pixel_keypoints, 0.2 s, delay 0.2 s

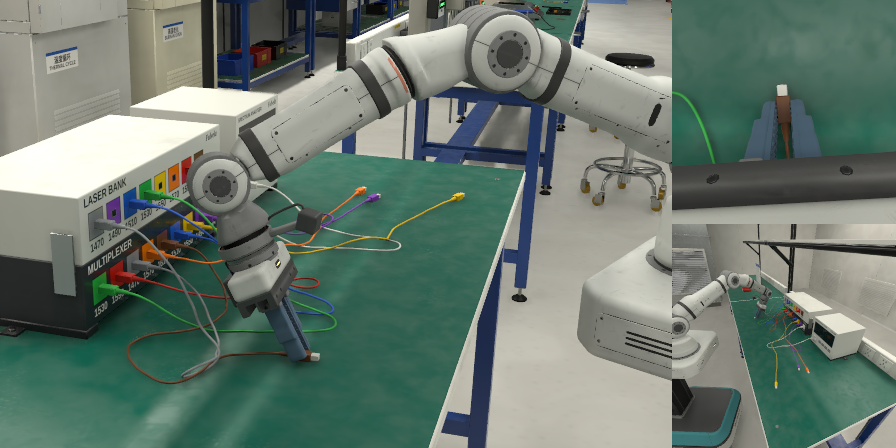R -47 150 1133, 41 89 21, -17 30 -94, 11. Base. Camera 521, 3 -95 -32

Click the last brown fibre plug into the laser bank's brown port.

R426494504468623491462633501
